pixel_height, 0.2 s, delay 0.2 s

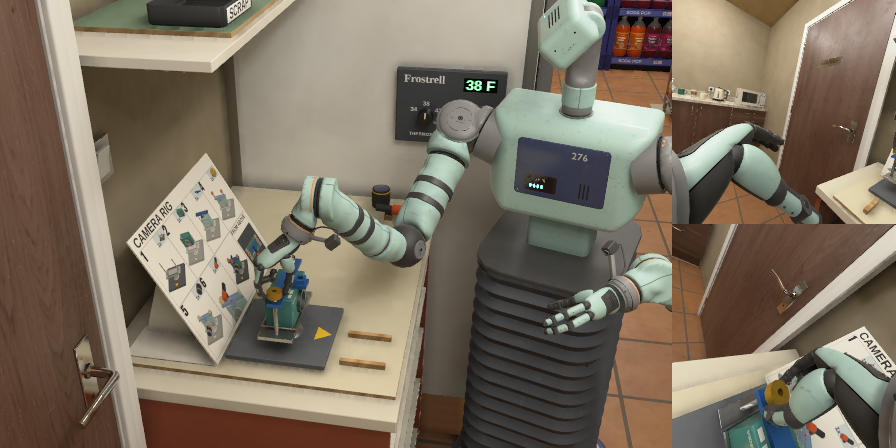R -123 788 1186, 0 100 0, -94 0 -33, 19, tips 12 18 105, 13 61 105, 5 38 59. L 368 769 1078, -87 45 19, 33 25 91, 81, tips 13 10 103, 18 -89 104, 3 -89 105. Base. Camera 952, 0 48 88, 100 1 0

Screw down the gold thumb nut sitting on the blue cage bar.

R273291164500500500490t484507500i516492500m500500500 L550315183500500500500 B500500500
